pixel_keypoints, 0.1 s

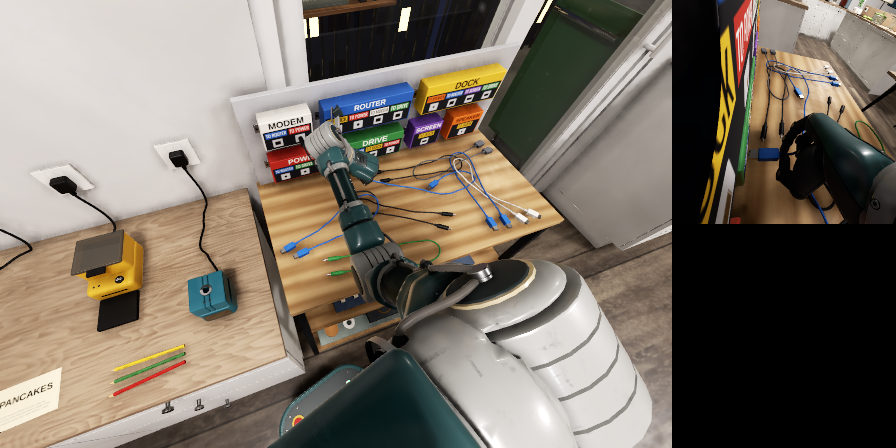R 78 -152 826, -1 22 98, 100 9 -2, 0, tips 16 38 106, 20 52 108, 6 45 62, -10 43 56, -22 42 51. Base. Head -34 57. Camera 664, 0 -54 -84

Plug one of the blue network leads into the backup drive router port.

R529395503t503508496i501492495m500500500r500500499l501499501 B500500500
